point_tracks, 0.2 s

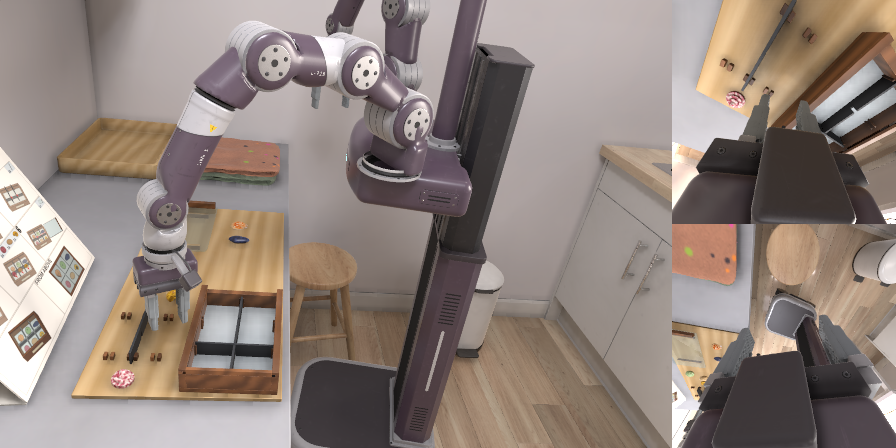R -16 -366 1537, -12 87 47, 87 -14 47, 94. L -296 164 893, -12 87 48, 85 -16 50, 40. Base. Camera 1488, 12 -87 -47
0: (334.3, 62.0, 1.481)
1: (312.8, 102.9, 1.511)
2: (345.8, 102.0, 1.564)
10: (164.3, 259.0, 0.836)
11: (184.2, 311.7, 0.908)
12: (149.5, 320.3, 0.878)
base: (0.000, 0.000, 0.000)

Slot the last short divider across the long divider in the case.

0: (334.2, 62.0, 1.481)
1: (312.7, 102.9, 1.511)
2: (345.7, 102.0, 1.564)
10: (142.5, 255.5, 0.835)
11: (164.4, 311.7, 0.901)
12: (128.1, 313.8, 0.884)
